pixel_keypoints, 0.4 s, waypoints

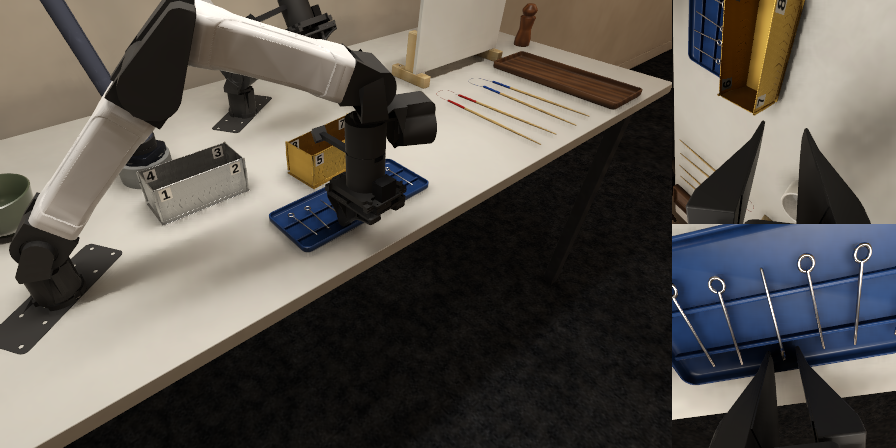R 19 -12 746, 4 78 63, 76 -43 48, 22. L -66 -297 891, 35 87 35, -66 -4 75, 35. Camera 489, 0 -77 -64

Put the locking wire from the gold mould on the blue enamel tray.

R502359457501468464521449462 L442185500
